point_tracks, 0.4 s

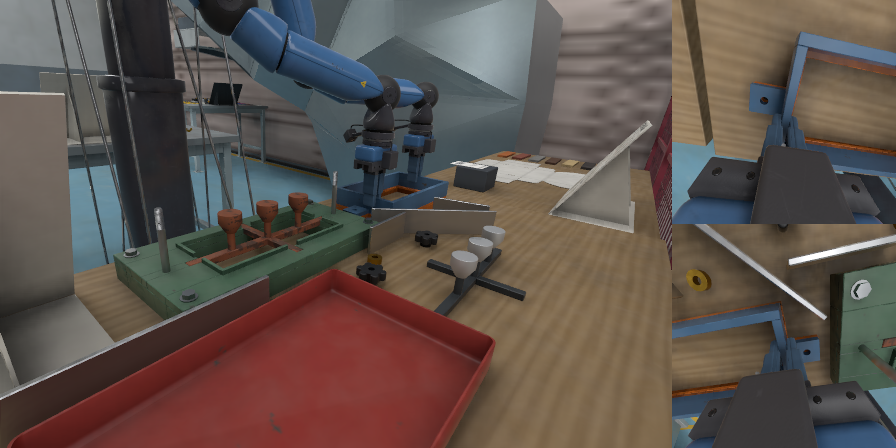R 82 -55 786, -5 93 36, -64 24 -73, 11. L 230 -137 1022, -5 93 35, -64 24 -73, 10. Base. Camera 279, 5 -93 -36
0: (376.1, 145.1, 0.744)
1: (374.8, 197.5, 0.797)
2: (367.2, 200.1, 0.775)
10: (418.4, 134.5, 0.980)
11: (410.6, 177.0, 1.011)
12: (415.5, 175.5, 1.033)
base: (0.000, 0.000, 0.000)

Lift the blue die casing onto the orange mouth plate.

0: (375.5, 146.1, 0.743)
1: (376.1, 197.9, 0.803)
2: (364.3, 201.9, 0.768)
10: (418.1, 135.0, 0.980)
11: (408.7, 177.9, 1.004)
12: (416.5, 175.6, 1.039)
